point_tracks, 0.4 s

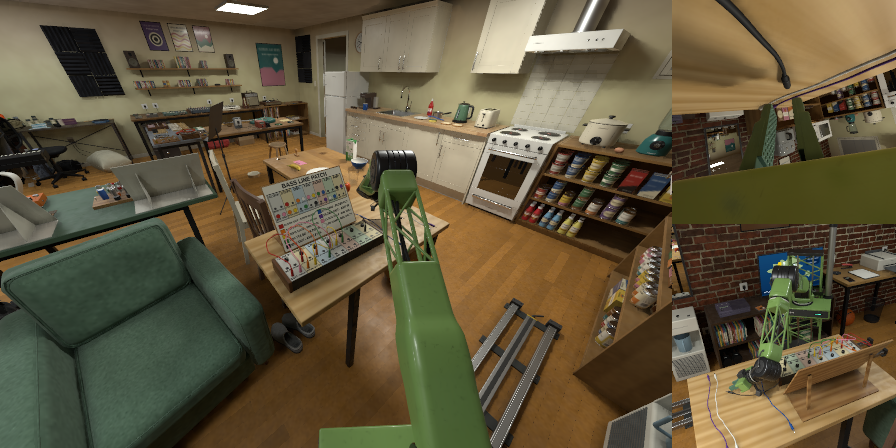R 350 -55 1229, 78 54 32, 5 -56 83, 22. Base. Head -2 35. Camera 1493, 0 -82 -57
0: (383.2, 200.5, 1.191)
1: (399.5, 215.0, 1.212)
2: (398.1, 210.9, 1.246)
base: (0.000, 0.000, 0.000)
head: (-0.033, 0.606)

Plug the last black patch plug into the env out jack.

0: (383.4, 204.8, 1.218)
1: (400.2, 218.2, 1.234)
2: (399.0, 214.2, 1.268)
head: (-0.035, 0.606)
